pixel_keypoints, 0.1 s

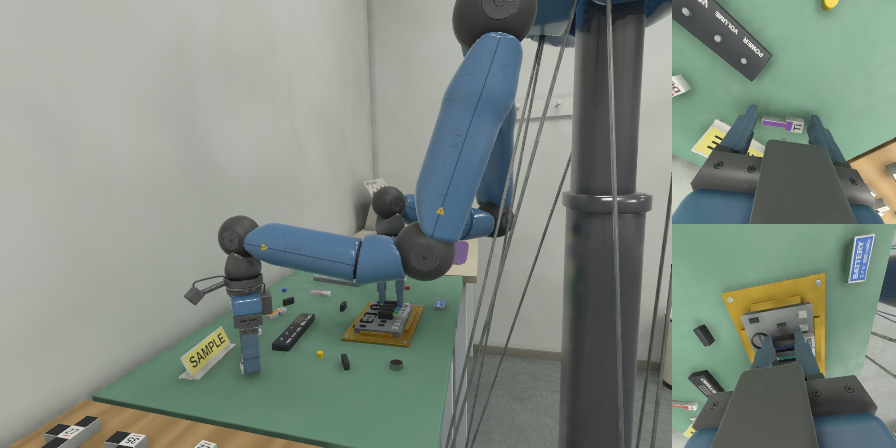R 129 173 950, 5 99 14, 94 0 -33, 31. L -159 243 752, 5 99 14, 28 13 -95, 73. Base. Camera 1161, -5 -99 -15

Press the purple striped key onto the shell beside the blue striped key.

R552536501545610500562612503 L410602500416708516413683486 B500500500
